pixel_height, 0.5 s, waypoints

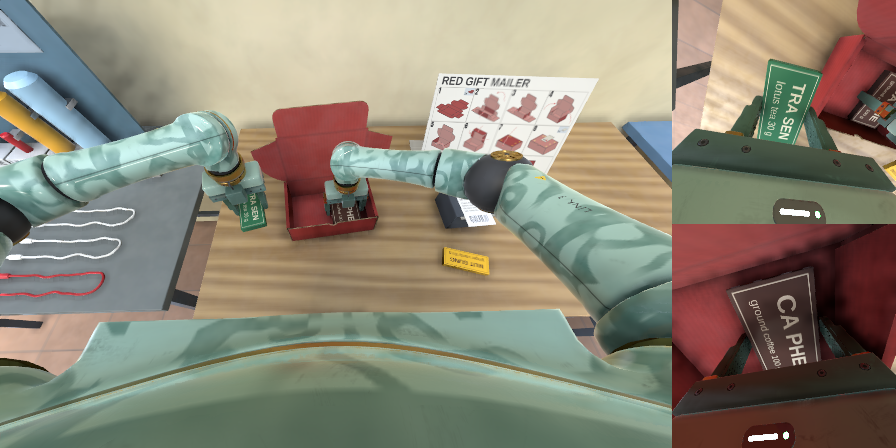R 27 594 368, 0 100 0, 99 0 15, 94. L -209 465 295, 0 100 0, 96 0 28, 57. Base. Camera 609, 0 88 47, 100 0 0

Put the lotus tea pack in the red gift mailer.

R344202049500500500501 L250205144500500500494 B500500500
